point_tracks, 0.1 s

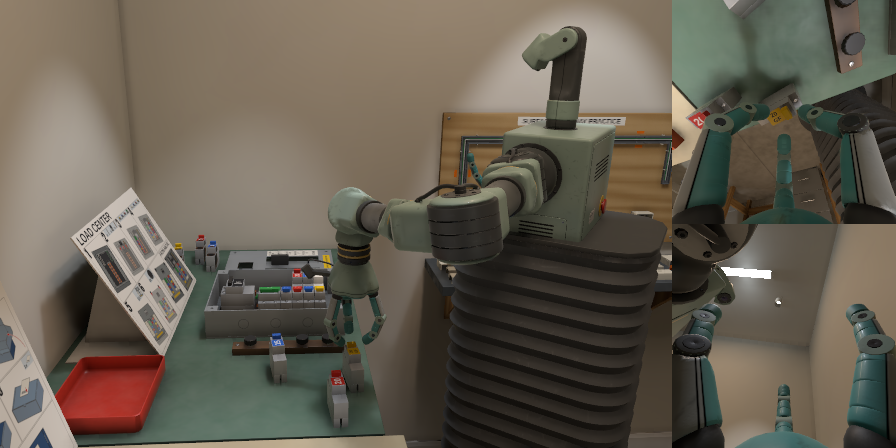R 437 -180 1524, -7 -91 -41, -51 -32 80, 142, tips 0 -82 147, 71 41 147, -71 41 147. L 31 208 1089, -1 96 29, -19 -29 94, 39, tips 0 27 147, 24 -14 147, -24 -14 147. Base. Camera 604, 1 -96 -29
0: (498.8, 197.1, 1.573)
1: (524.8, 162.0, 1.459)
2: (479.0, 148.1, 1.588)
3: (0.000, -0.082, 0.147)
4: (0.071, 0.041, 0.147)
5: (-0.071, 0.041, 0.147)
10: (352.7, 273.9, 1.054)
11: (348.1, 326.2, 1.116)
12: (354.7, 340.8, 1.061)
13: (0.000, 0.027, 0.147)
14: (0.024, -0.014, 0.147)
15: (-0.024, -0.014, 0.147)
base: (0.000, 0.000, 0.000)

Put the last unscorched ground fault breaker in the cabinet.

0: (498.8, 197.1, 1.573)
1: (524.8, 162.1, 1.459)
2: (479.1, 148.1, 1.588)
10: (352.3, 276.0, 1.055)
11: (347.8, 328.2, 1.118)
12: (354.6, 342.9, 1.062)
